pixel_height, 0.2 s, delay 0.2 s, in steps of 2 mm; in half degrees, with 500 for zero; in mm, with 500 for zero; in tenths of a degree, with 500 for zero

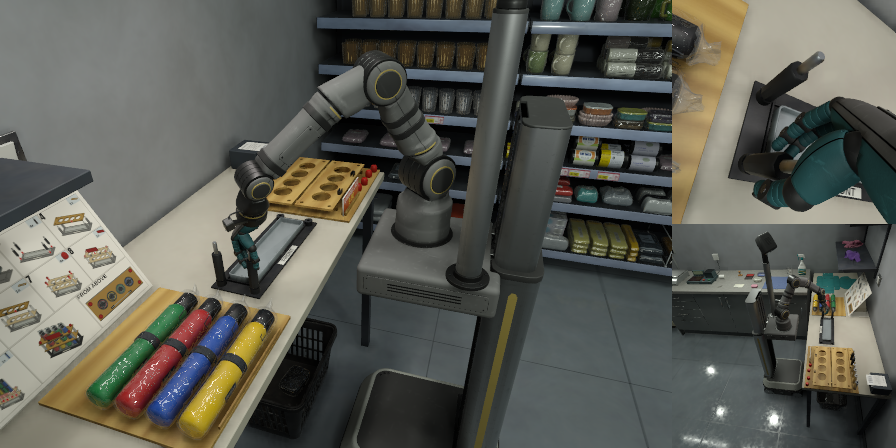R -202 586 826, 23 94 -25, -64 34 69, 30, tips 13 18 105, 18 61 106, 4 61 105. Base. Camera 1524, -1 51 86, 100 2 0

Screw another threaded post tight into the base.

R250263469500373501501t500500500i500501500m500500500 B500500500
